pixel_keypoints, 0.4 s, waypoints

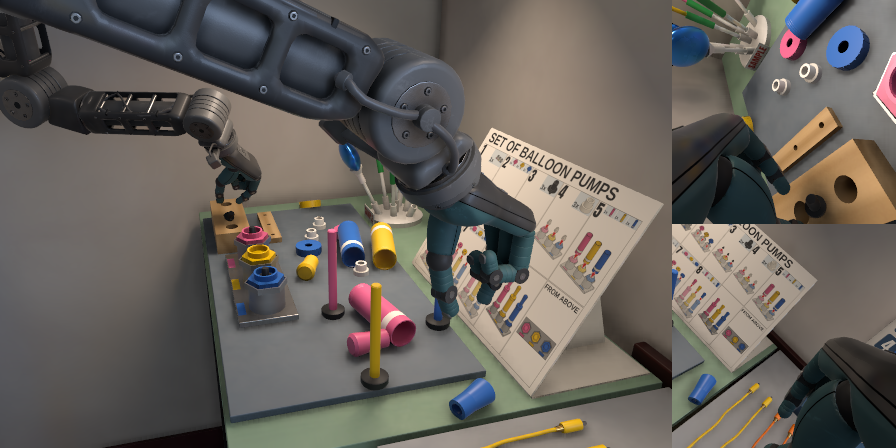R 122 67 540, 0 92 39, 85 -20 48, 14, tips 15 26 124, 15 68 125, 7 43 74, -10 40 66. L -218 -53 1218, -42 66 63, -84 -1 -55, 15, tips 15 -26 125, 15 -67 125, 6 -43 74, -10 -40 66. Base. Camera 1285, -1 -92 -38

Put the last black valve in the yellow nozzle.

R643422500615616498646599502t500500500i500500500r500500500 L414400502389463503402464500t500498499i500501499m500500500r500500500 B500500500
